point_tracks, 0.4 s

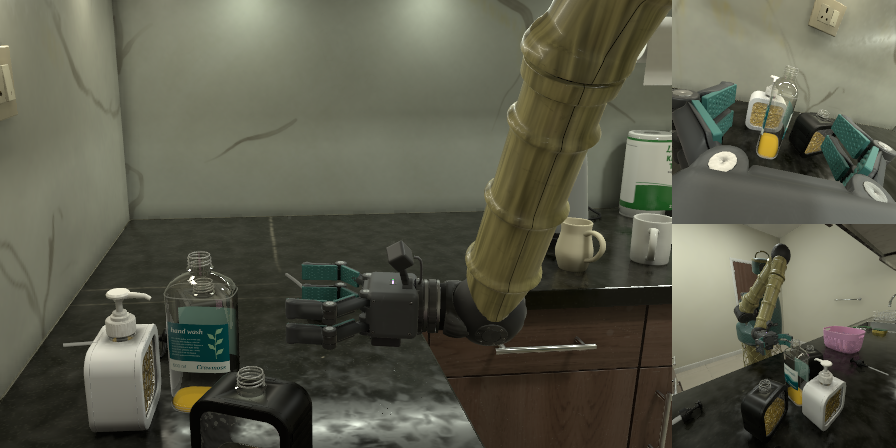R -50 92 804, -100 -3 9, 10 -27 96, 112. Camera 455, 0 -96 -27
0: (393.3, 303.3, 0.794)
1: (284.8, 321.1, 0.741)
2: (301.7, 279.7, 0.868)

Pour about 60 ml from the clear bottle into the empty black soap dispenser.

done
